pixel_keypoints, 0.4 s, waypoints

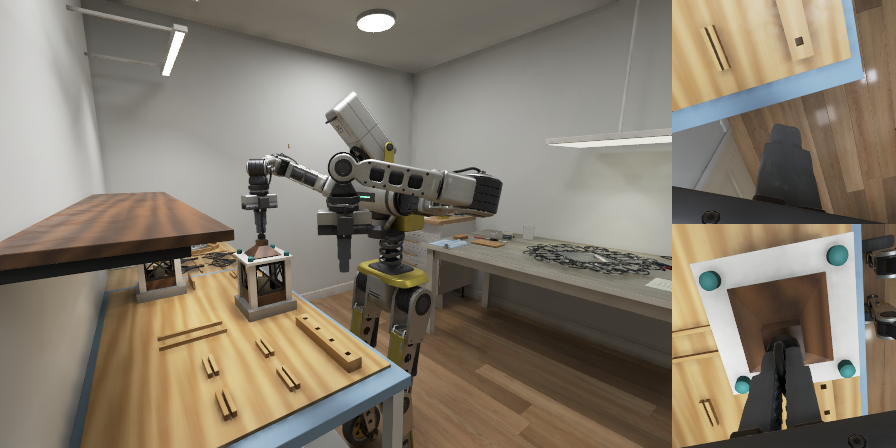R -258 19 1051, 1 99 17, 81 -11 58, 5. L 18 90 658, 1 99 17, 100 -2 6, 0. Base. Camera 486, -1 -99 -17

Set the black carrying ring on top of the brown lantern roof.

R423456500422507505427507495 L507479500 B500500500
